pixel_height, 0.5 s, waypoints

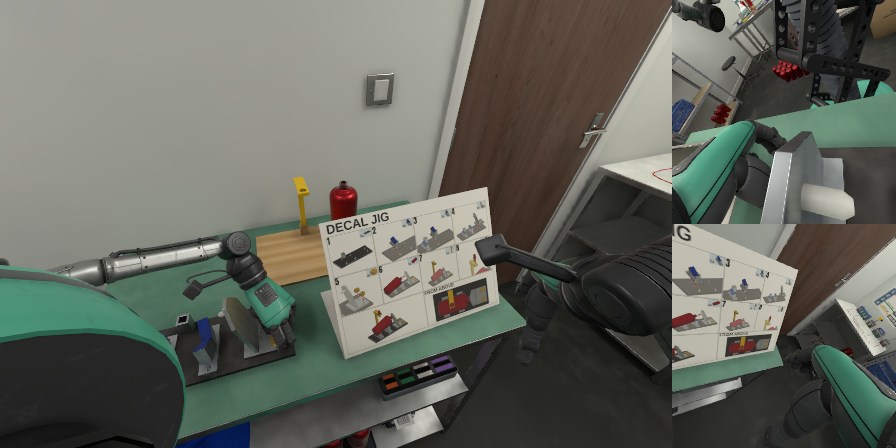R 265 348 225, 0 100 0, 50 0 87, 96, tips 15 -12 123, 21 106 124, 4 106 125, -13 107 122, -28 104 102. L -147 547 323, 0 100 0, -75 0 66, 34, tips 16 -22 124, 24 -72 125, 6 -72 125, -10 -39 62, -21 -40 56. Base. Head 30 34. Camera 584, -1 60 80, 100 2 0

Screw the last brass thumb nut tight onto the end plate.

R524319236t500500500 L274336037500500500492t500495500i500504500m500504500r500499504l500501503 B500500500
